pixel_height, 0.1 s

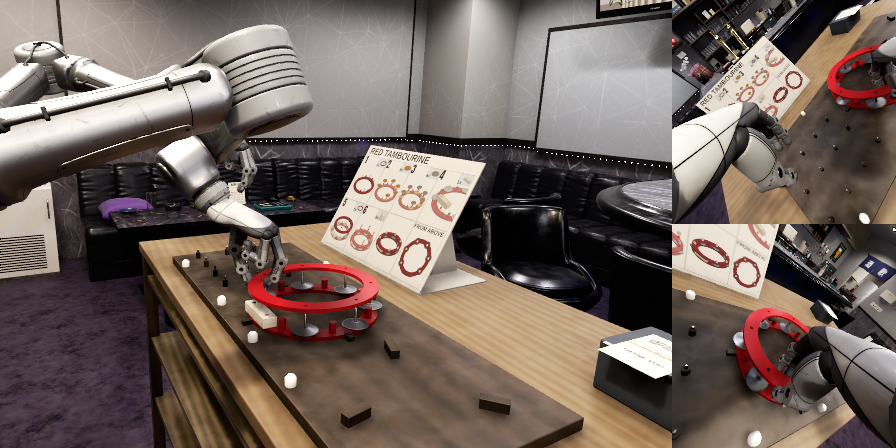R -127 304 832, 7 100 -2, 99 -7 -15, 20, tips 16 32 134, 25 69 135, 7 68 135, -11 46 60. L -230 183 1081, 0 100 0, -99 0 -11, 36, tips 14 -25 134, 26 -77 136, 7 -76 135, -11 -43 71. Camera 376, 1 24 97, 100 -3 0

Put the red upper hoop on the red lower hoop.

R258278069500500500485t499525492i498487496m499485493r500500500 L228184192500500500501t500501500r500500500
